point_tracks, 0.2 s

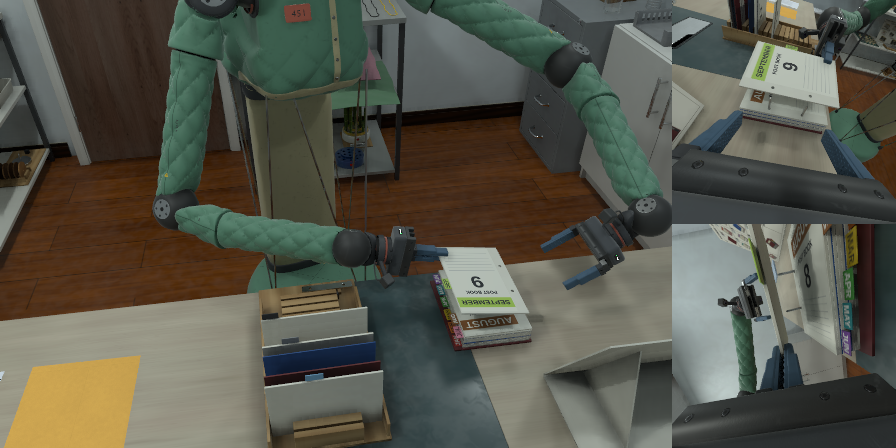R 242 69 1359, 99 7 10, -12 79 60, 3. L 483 89 1295, -82 51 27, -12 -61 78, 110. Base. Camera 1012, -3 -79 -62
0: (389.1, 249.8, 1.347)
1: (441.9, 249.5, 1.352)
2: (439.6, 257.2, 1.366)
10: (609.1, 236.0, 1.262)
11: (545.3, 244.5, 1.346)
12: (569.9, 284.4, 1.244)
base: (0.000, 0.000, 0.000)

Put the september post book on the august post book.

0: (394.5, 251.0, 1.350)
1: (447.1, 251.0, 1.355)
2: (445.1, 257.8, 1.367)
10: (609.2, 236.0, 1.262)
11: (545.4, 244.5, 1.346)
12: (570.0, 284.4, 1.245)
